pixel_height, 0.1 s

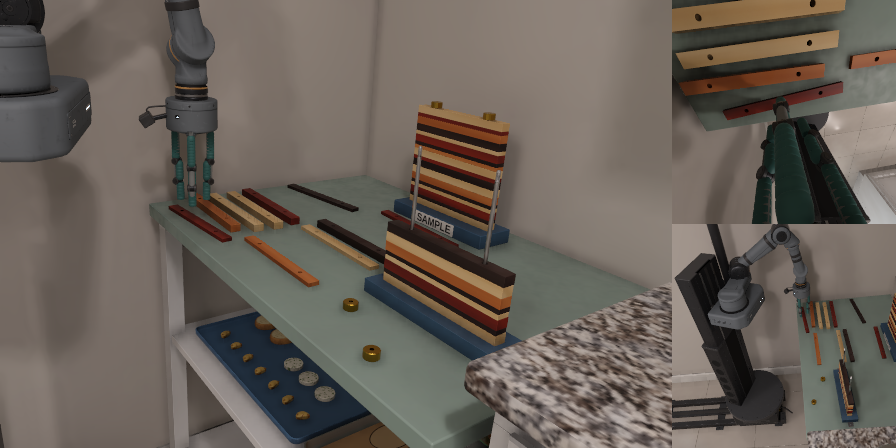R -276 378 1185, -1 100 -1, 94 0 -35, 44. Base. Camera 442, 2 34 94, 100 -5 0

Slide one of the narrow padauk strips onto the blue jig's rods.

R192202047501500500500 B500500500
